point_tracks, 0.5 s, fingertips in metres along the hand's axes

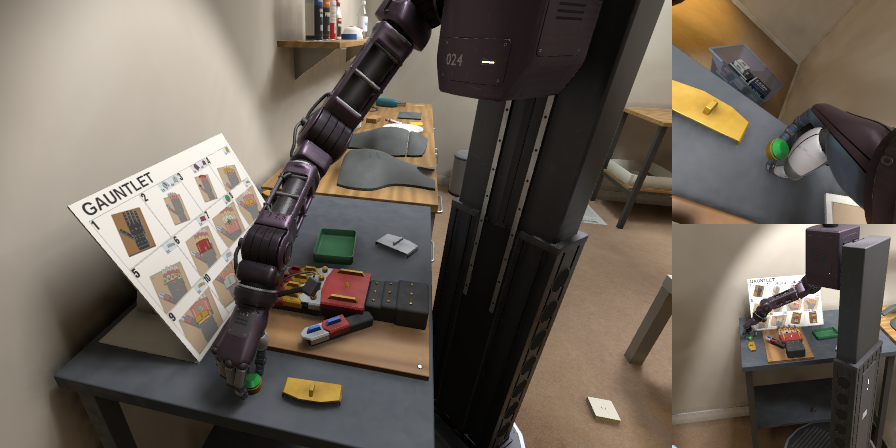R -128 236 542, -1 88 47, -34 44 -83, 18, tips 13 18 105, 13 60 105, 5 37 63, -9 34 56, -18 33 50. Base. Camera 478, 2 -88 -47
0: (241.5, 319.5, 0.486)
1: (256.9, 370.0, 0.558)
2: (243.3, 390.2, 0.526)
3 thumb: (0.013, 0.018, 0.105)
4 index: (0.013, 0.060, 0.105)
5 middle: (0.005, 0.037, 0.063)
6 ring: (-0.009, 0.034, 0.056)
7 little: (-0.018, 0.033, 0.050)
base: (0.000, 0.000, 0.000)

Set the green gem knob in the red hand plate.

0: (241.6, 319.4, 0.486)
1: (253.9, 374.5, 0.550)
2: (246.8, 385.1, 0.534)
3 thumb: (0.013, 0.029, 0.102)
4 index: (0.014, 0.049, 0.103)
5 middle: (0.005, 0.037, 0.060)
6 ring: (-0.009, 0.034, 0.054)
7 little: (-0.017, 0.034, 0.048)
